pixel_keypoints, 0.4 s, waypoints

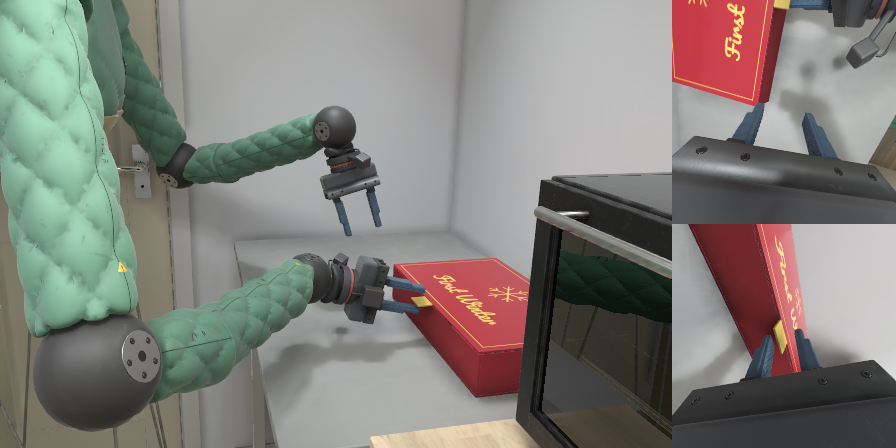R 145 137 1107, 94 20 26, 26 -95 -20, 30. L 55 3 1241, 28 95 15, -94 30 -15, 54. Base. Camera 506, 1 -97 -26

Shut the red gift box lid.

R503585490559624491567586491 L506417492505510492541491495 B500500500
